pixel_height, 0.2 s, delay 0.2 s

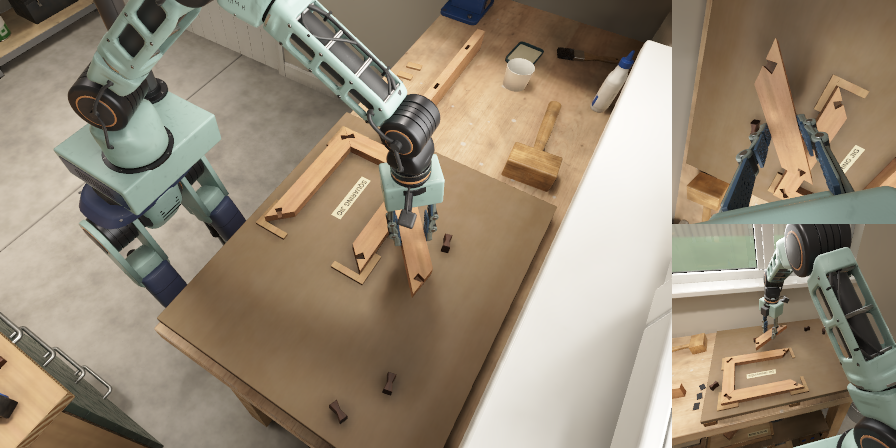R 143 729 467, 15 99 0, -98 15 -10, 46. Base. Camera 864, 0 83 56, 100 0 0

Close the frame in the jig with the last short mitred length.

R350222134500442502488 B500500500
